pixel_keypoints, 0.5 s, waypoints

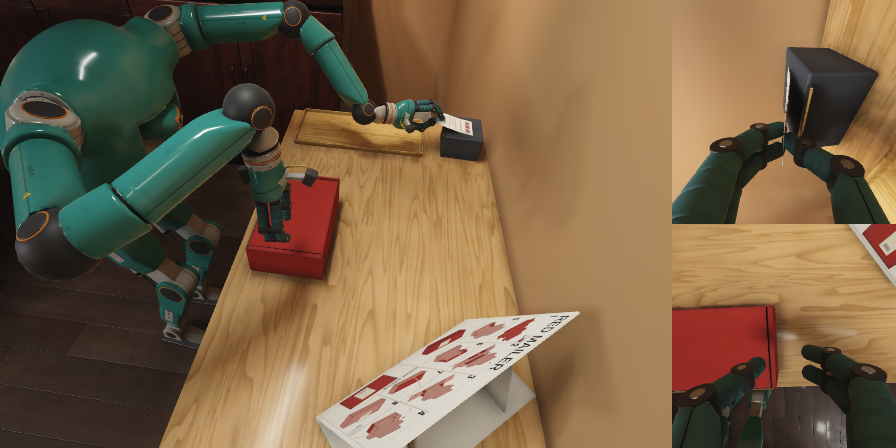R -98 1 712, 10 69 72, -14 73 -67, 36, tips 0 -27 146, 12 26 147, -12 26 146. L 304 -318 1149, 96 -1 29, -22 64 74, 0, tips 0 7 144, 12 -5 147, -12 -6 146. Base. Camera 1499, 3 -68 -73

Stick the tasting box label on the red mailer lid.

R431424500450481502443518497t500500500i500500500m500500500 L549319426586328430588319430t500487493i500513494m500510495 B500500500
